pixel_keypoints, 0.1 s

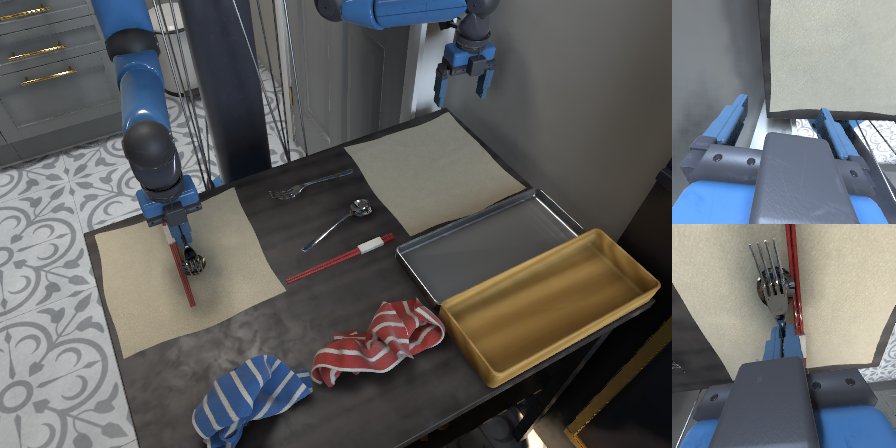R -289 22 973, 1 65 76, -89 35 -29, 7. L 278 -288 1157, 1 65 76, -95 24 -20, 94. Base. Camera 790, -1 -65 -76

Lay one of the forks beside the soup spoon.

R331454505352516504342522506 L632234500 B500500500
